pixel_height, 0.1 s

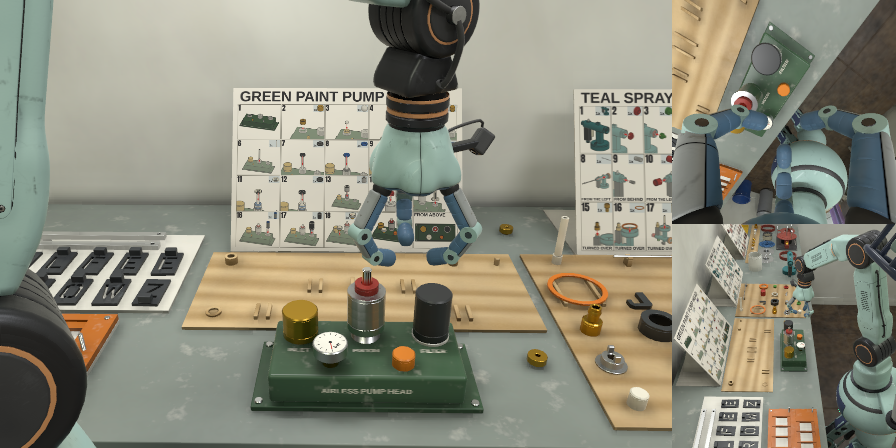R 79 306 527, 1 100 0, 1 0 -100, 40, tips 0 -28 133, 24 14 132, -24 14 133. Base. Camera 501, 0 45 89, 100 0 0

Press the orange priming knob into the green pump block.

done
